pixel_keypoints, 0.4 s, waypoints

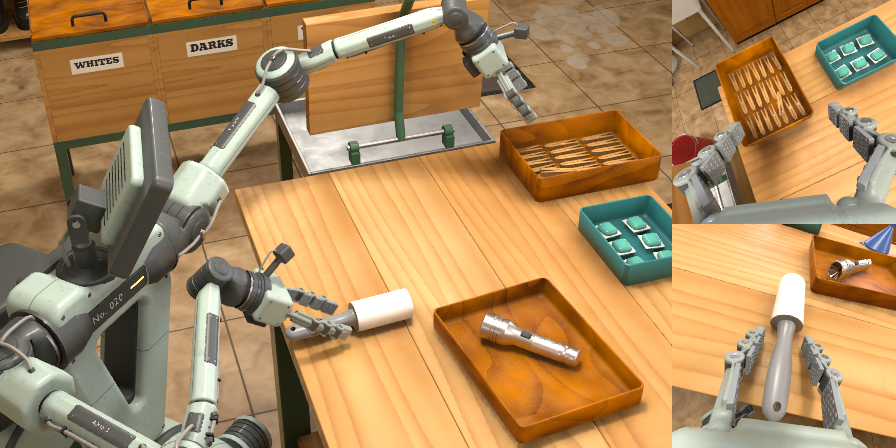R -5 159 1803, 78 30 55, 34 54 -77, 57. L 367 -231 2060, 62 64 46, 1 58 -82, 116. Camera 1205, -4 -82 -58

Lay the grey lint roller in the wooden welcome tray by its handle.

R440616503494634494502654511 L655254500
